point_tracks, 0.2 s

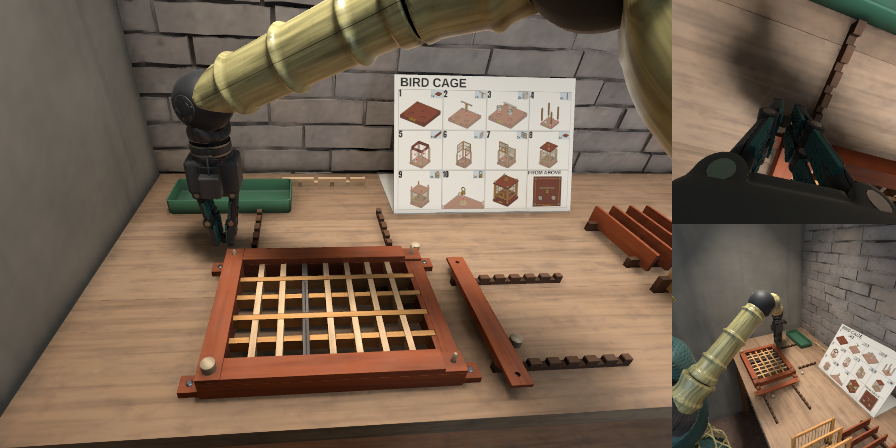R -202 12 674, -4 83 56, 100 -1 9, 13. Camera 450, 4 -82 -57
0: (213.6, 169.3, 0.607)
1: (213.7, 229.7, 0.672)
2: (232.4, 229.4, 0.675)

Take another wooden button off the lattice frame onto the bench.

0: (216.0, 182.7, 0.620)
1: (219.3, 240.3, 0.687)
2: (230.3, 240.1, 0.689)
